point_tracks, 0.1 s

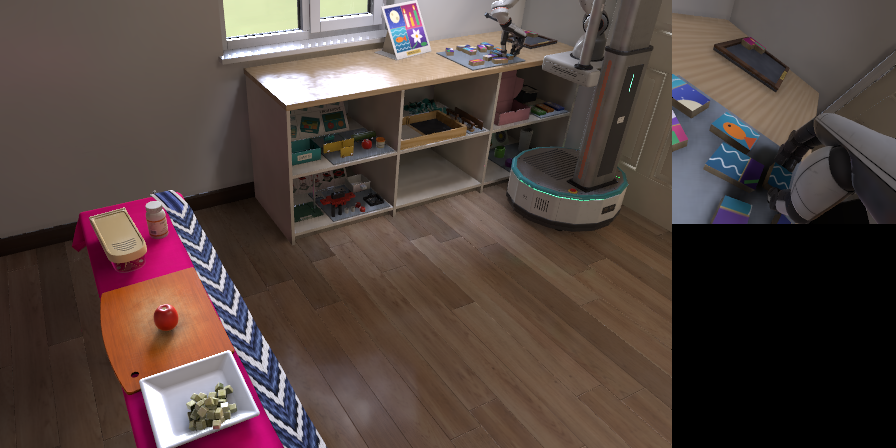R 971 -955 3256, 0 84 54, 89 -24 38, 35, tips 21 39 177, 34 95 178, 9 95 178, -14 57 89, -30 56 80. Base. Camera 1005, 1 -84 -54
0: (511.6, 31.2, 3.191)
1: (504.2, 53.6, 3.246)
2: (511.8, 52.4, 3.267)
3: (0.021, 0.039, 0.177)
4: (0.034, 0.095, 0.178)
5: (0.009, 0.095, 0.178)
6: (-0.014, 0.057, 0.089)
7: (-0.030, 0.056, 0.080)
base: (0.000, 0.000, 0.000)

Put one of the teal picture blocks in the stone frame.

0: (512.0, 28.7, 3.184)
1: (505.6, 51.0, 3.241)
2: (511.1, 50.1, 3.257)
3: (0.022, 0.049, 0.175)
4: (0.033, 0.089, 0.177)
5: (0.008, 0.089, 0.176)
6: (-0.015, 0.057, 0.085)
7: (-0.029, 0.057, 0.078)
